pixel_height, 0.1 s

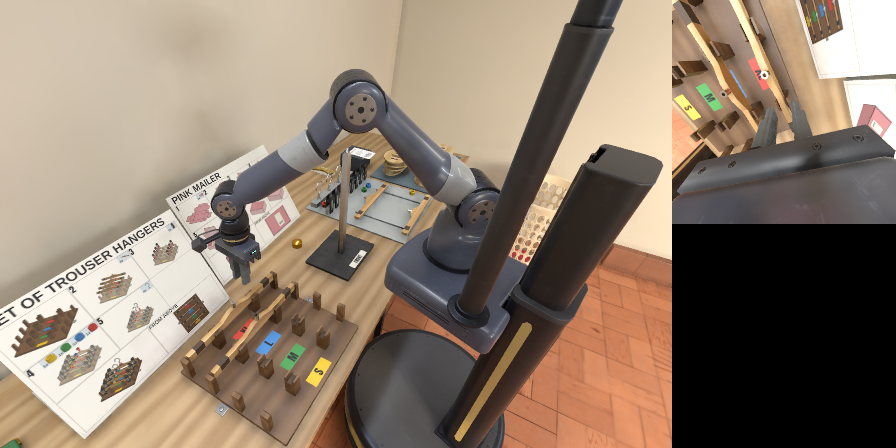R -218 630 597, -1 100 -6, -81 3 58, 22. Base. Camera 776, 2 60 80, 100 -4 0

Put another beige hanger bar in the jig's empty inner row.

R253256159502515496500 B500500500
